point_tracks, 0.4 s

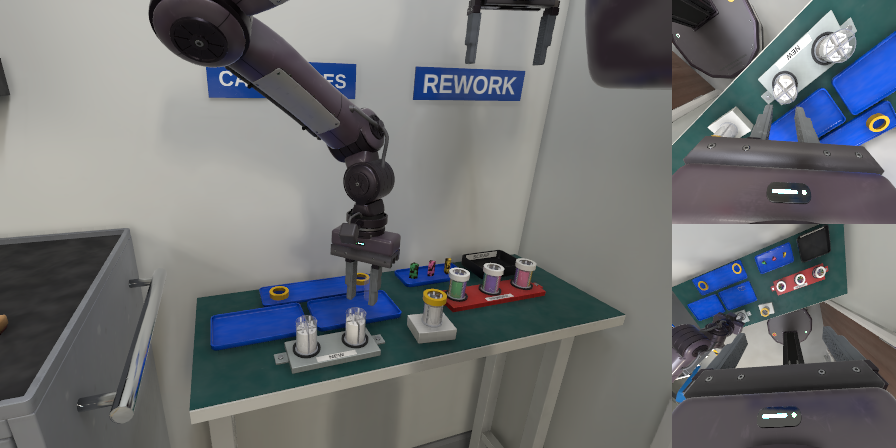R 287 -283 623, -2 94 34, 100 -1 8, 110. L 47 127 664, -3 95 31, -89 -17 43, 32. Base. Camera 439, 2 -94 -34
0: (517.5, -27.2, 0.582)
1: (467.2, 55.0, 0.618)
2: (541.1, 56.7, 0.628)
10: (365.0, 230.6, 0.627)
11: (348.3, 289.9, 0.675)
12: (374.6, 297.1, 0.653)
base: (0.000, 0.000, 0.000)

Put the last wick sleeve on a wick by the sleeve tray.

0: (517.6, -27.2, 0.583)
1: (467.3, 54.9, 0.619)
2: (541.2, 56.7, 0.629)
10: (370.1, 211.1, 0.684)
11: (355.0, 266.3, 0.735)
12: (378.8, 272.8, 0.711)
